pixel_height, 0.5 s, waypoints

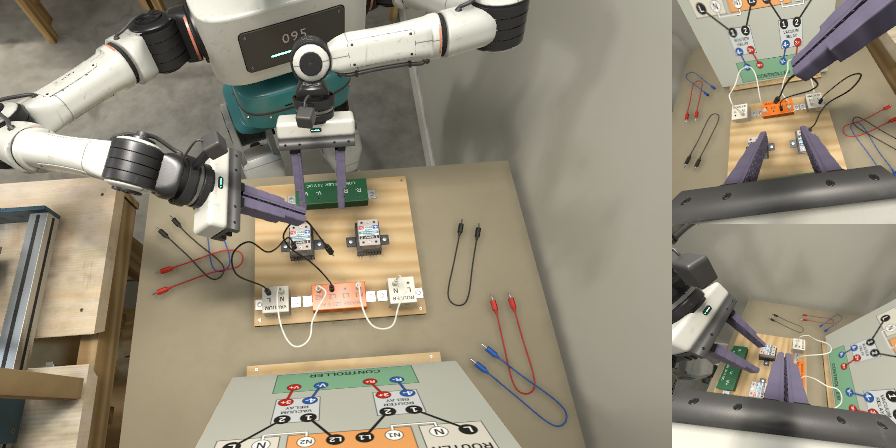R -79 635 295, 71 70 5, 7 0 -100, 2. L -41 723 365, 3 84 -54, -100 0 -7, 60. Base. Camera 930, -2 91 40, 100 2 0

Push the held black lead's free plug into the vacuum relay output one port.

R295215295500500501502 L321201207502499499500 B500500500
